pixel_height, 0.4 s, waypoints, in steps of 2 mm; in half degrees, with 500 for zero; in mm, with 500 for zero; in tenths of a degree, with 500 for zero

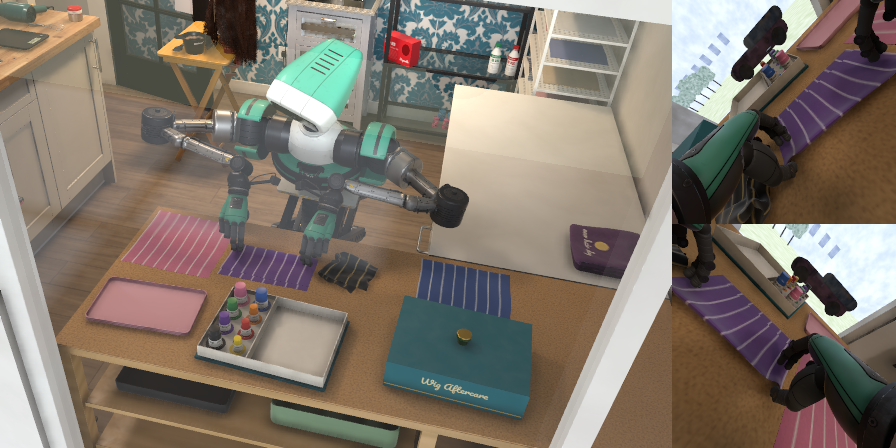R -201 1171 1484, -3 99 -17, -4 -17 -99, 34, tips 15 22 124, 24 71 125, 6 71 125, -10 40 66, -21 39 59. L 9 1171 1436, -3 99 -16, 38 16 91, 34, tips 15 -23 124, 24 -71 126, 6 -72 125, -10 -41 66, -22 -39 59. Base. Camera 1993, 4 59 81, 100 -7 0

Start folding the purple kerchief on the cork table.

R237237423505500499499t500500500i500501500m500501500r500500499l500500500 L310251423505500499501t500500500i500499500m500500500r500500500l500500500 B500500500
